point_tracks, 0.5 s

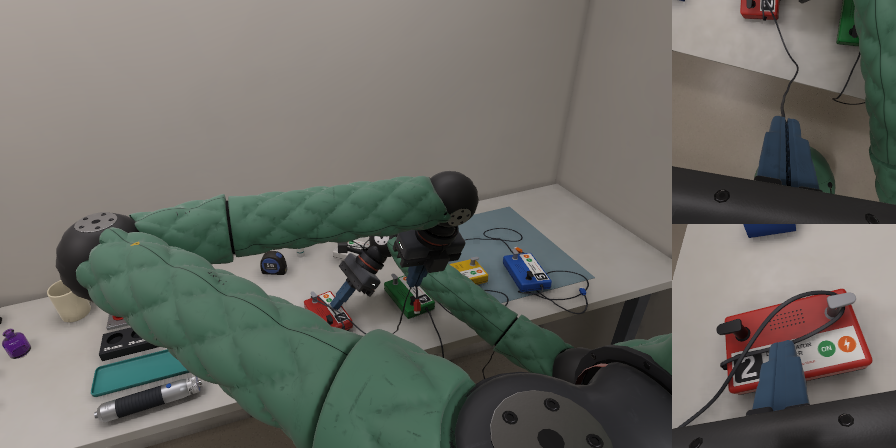R 1 200 1175, -60 79 16, -41 -47 78, 0. L 148 104 883, -15 69 71, 95 -9 29, 1. Camera 845, -8 -84 -54
0: (364.3, 265.8, 1.156)
1: (337.0, 305.0, 1.167)
2: (333.7, 300.2, 1.183)
10: (431.9, 235.6, 0.798)
11: (418.3, 277.6, 0.886)
12: (408.4, 279.0, 0.880)

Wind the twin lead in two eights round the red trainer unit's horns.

0: (364.0, 268.5, 1.159)
1: (337.3, 307.9, 1.171)
2: (334.0, 303.1, 1.186)
10: (368.8, 255.0, 0.760)
11: (359.3, 297.8, 0.846)
12: (348.9, 299.2, 0.840)
